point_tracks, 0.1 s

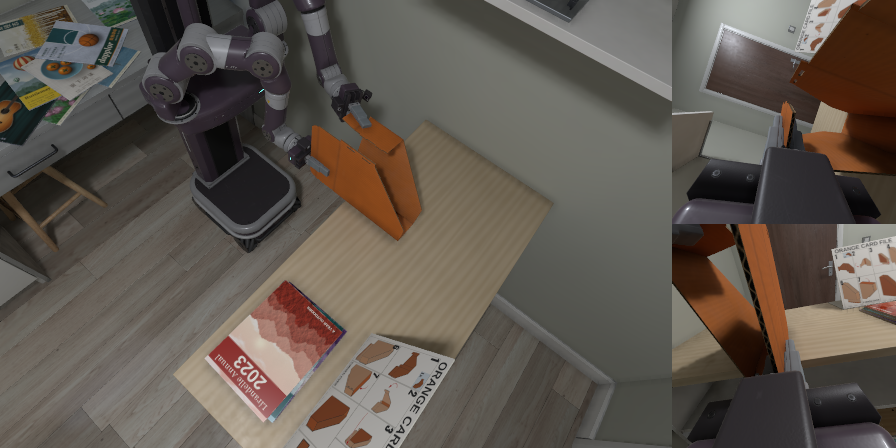R -26 -164 1129, 76 61 -25, -65 64 -41, 7. L 77 -267 1012, 43 79 -43, -18 55 82, 7. Base. Camera 1013, 9 -45 -89
0: (297.6, 146.8, 1.158)
1: (329.4, 166.2, 1.134)
2: (323.6, 171.4, 1.123)
10: (343.9, 96.6, 1.064)
11: (362.3, 128.6, 1.023)
12: (364.6, 121.2, 1.001)
base: (0.000, 0.000, 0.000)

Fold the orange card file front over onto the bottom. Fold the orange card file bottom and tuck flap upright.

0: (297.5, 146.8, 1.158)
1: (328.6, 167.2, 1.134)
2: (324.3, 171.0, 1.126)
10: (337.3, 101.2, 1.049)
11: (355.3, 134.8, 1.012)
12: (356.5, 129.8, 0.994)
